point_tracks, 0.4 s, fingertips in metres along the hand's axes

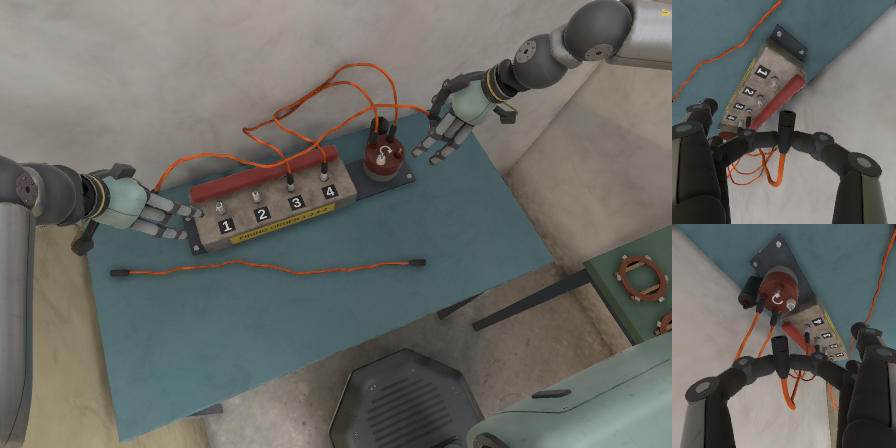R 188 -206 796, -50 15 85, -17 95 -27, 10, tips 0 -17 128, 23 78 145, 0 11 131, -23 79 145. L -313 -45 693, 14 -5 99, -81 -58 8, 10, tips 0 16 128, 23 -77 145, 0 -12 129, -23 -78 145. Base. Camera 927, 5 -41 -91
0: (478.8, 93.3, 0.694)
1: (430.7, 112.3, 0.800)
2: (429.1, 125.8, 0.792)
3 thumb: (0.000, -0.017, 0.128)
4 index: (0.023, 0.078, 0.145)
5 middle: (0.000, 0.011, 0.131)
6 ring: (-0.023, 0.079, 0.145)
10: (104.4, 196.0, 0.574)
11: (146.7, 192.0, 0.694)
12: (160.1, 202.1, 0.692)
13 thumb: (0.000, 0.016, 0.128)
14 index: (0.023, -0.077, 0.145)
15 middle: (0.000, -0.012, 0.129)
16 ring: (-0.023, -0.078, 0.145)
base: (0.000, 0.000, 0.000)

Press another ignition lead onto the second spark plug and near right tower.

0: (472.7, 69.7, 0.707)
1: (416.6, 83.6, 0.797)
2: (414.5, 91.9, 0.791)
3 thumb: (0.000, -0.007, 0.122)
5 middle: (0.000, -0.005, 0.121)
6 ring: (-0.023, 0.078, 0.145)
10: (131.6, 153.9, 0.595)
11: (175.1, 143.6, 0.707)
12: (184.6, 149.4, 0.706)
13 thumb: (0.000, 0.004, 0.122)
15 middle: (0.000, 0.005, 0.117)
